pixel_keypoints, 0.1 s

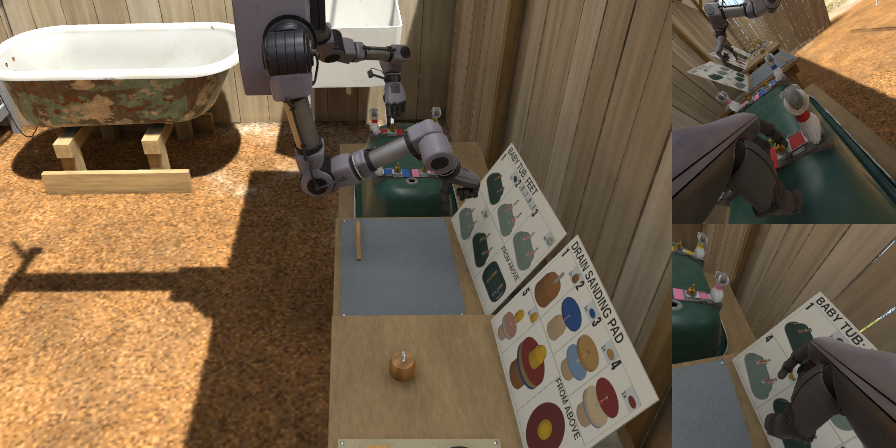R 327 -61 1632, 2 80 60, 83 -35 43, 30, tips 15 15 124, 23 77 125, 5 43 74, -11 40 66, -27 38 59. L 204 -399 2283, 1 81 58, -8 -58 81, 37, tips 15 -15 124, 24 -91 125, 5 -43 74, -11 -40 66, -27 -37 60. Base. Camera 1111, -3 -80 -60

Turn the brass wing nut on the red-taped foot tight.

R623409500612469501624462499t500500500i500500500m500500500r500501499l500500500 L556296501555336499556344505t500500500i497537495m500500500r500500500l500500500 B500500500
